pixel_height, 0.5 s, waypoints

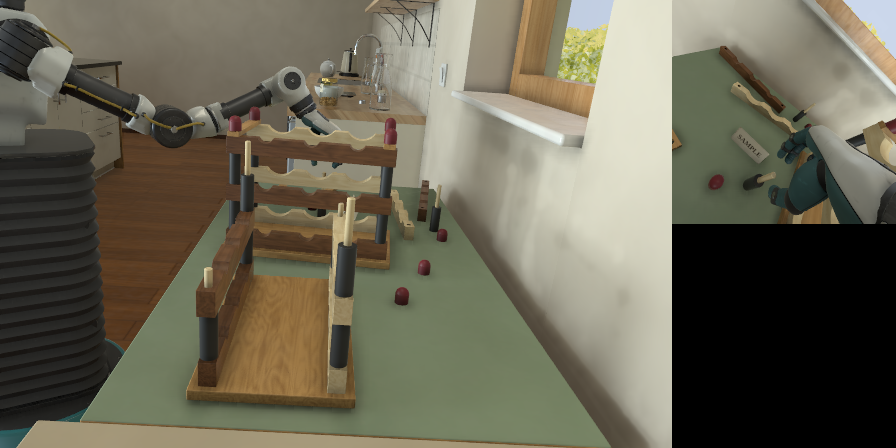R -9 301 1402, -1 100 0, 100 1 1, 39, tips 15 20 124, 24 74 126, 6 74 125, -10 40 66, -22 39 59. Base. Camera 455, 2 32 95, 100 -7 0

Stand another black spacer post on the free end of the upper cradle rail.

R322195059500500499499t500500500i500501500m500500500r500500500l500500500 B500500500
